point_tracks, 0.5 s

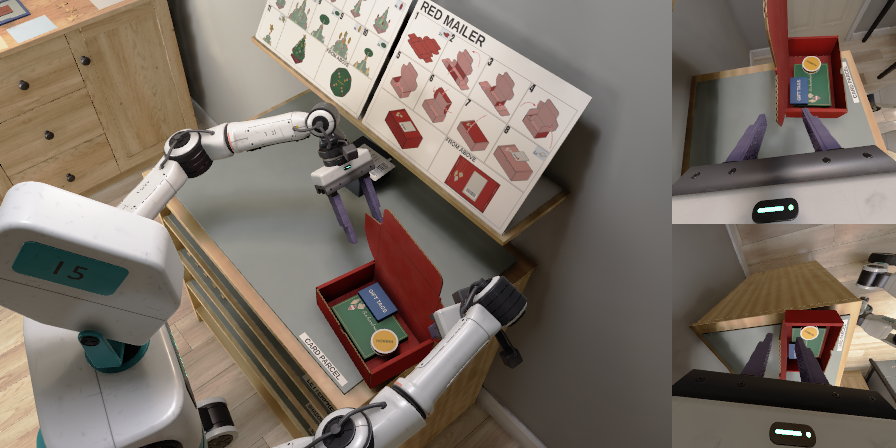R 210 195 1136, -13 31 94, -94 27 -21, 42. L 65 11 1321, 35 87 35, -79 48 -39, 66. Base. Camera 1190, -1 -63 -78
0: (467.6, 315.8, 1.023)
1: (460.9, 321.2, 1.143)
2: (431.4, 331.1, 1.129)
10: (345.6, 179.2, 1.279)
11: (349.3, 237.6, 1.304)
12: (379.3, 218.8, 1.338)
base: (0.000, 0.000, 0.000)

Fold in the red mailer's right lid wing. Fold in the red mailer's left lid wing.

0: (467.7, 316.1, 1.023)
1: (451.0, 324.6, 1.138)
2: (441.5, 327.8, 1.134)
10: (345.3, 179.3, 1.279)
11: (356.3, 233.2, 1.312)
12: (372.3, 223.1, 1.330)
